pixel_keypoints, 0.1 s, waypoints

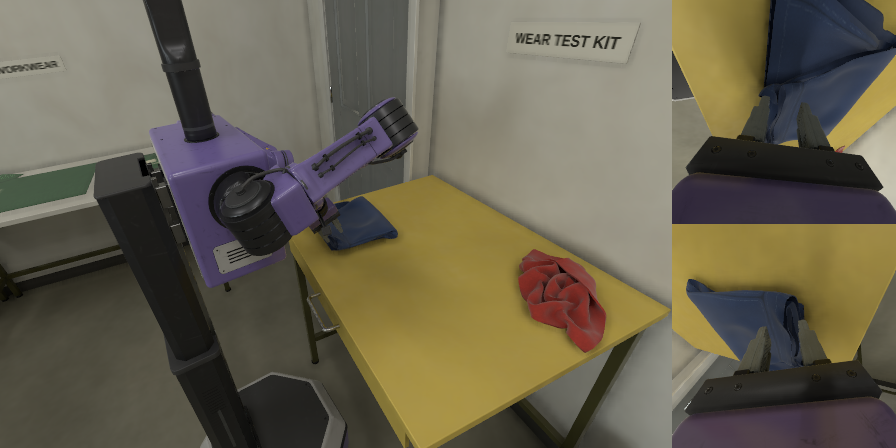R -12 27 1087, 32 53 78, -80 59 -7, 40. L -66 -39 1197, 51 74 43, 81 -59 6, 40. Base. Camera 1502, -8 -84 -53

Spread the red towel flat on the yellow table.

R485461471501496474483509466 L462419495482462495467472488 B500500500
